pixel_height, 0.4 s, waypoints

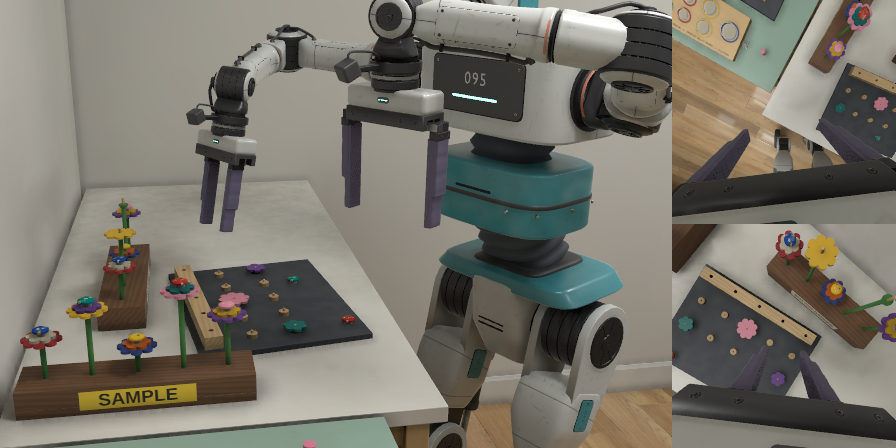R -221 466 1476, -14 98 -13, -67 0 74, 56. L 79 320 1085, 0 100 0, -75 0 66, 128. Camera 602, 0 30 95, 100 -1 0

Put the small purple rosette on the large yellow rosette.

R254241075502487497495 L390207281500500500500
